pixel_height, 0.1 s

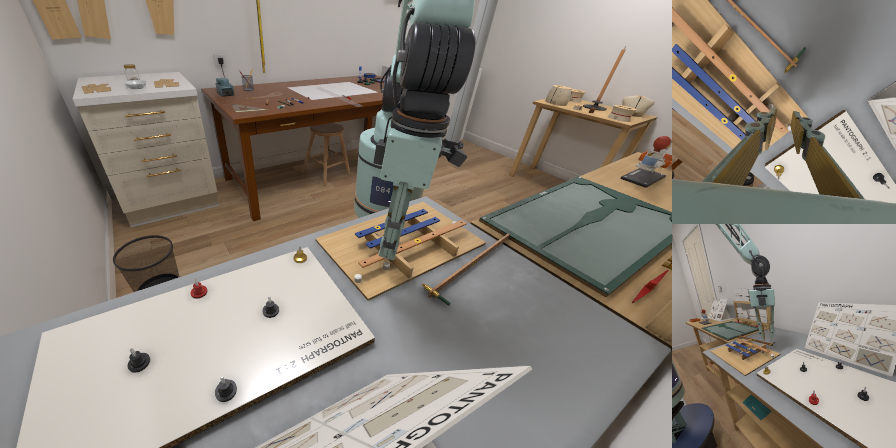R 126 399 500, -5 100 1, -30 -1 -95, 30. Base. Camera 512, 2 58 81, 100 -3 0

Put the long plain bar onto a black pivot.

R398235114500482498500 B500500500
